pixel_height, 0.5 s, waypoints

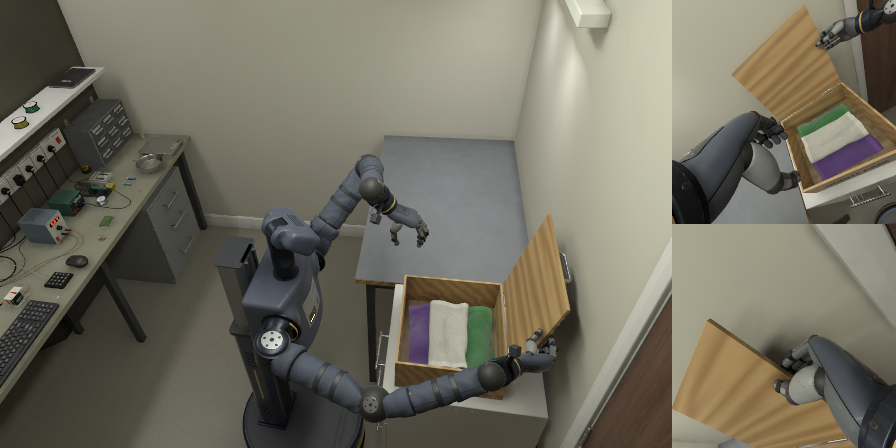R 495 1171 811, 42 5 90, 88 20 -43, 3, tips 16 36 124, 23 54 125, 5 54 125, -13 55 122, -28 57 110. L 152 1079 1105, 3 100 -1, -99 3 14, 53, tips 15 -13 124, 21 -80 125, 4 -81 125, -13 -80 122, -27 -83 109. Base. Camera 1517, -4 67 74, 100 7 0

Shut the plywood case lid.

R530331352496501483497t503525489i498487495m500494497r501495498l501497499 L407241438500500500499t500500500i500500500m500500500r500500500 B500500500
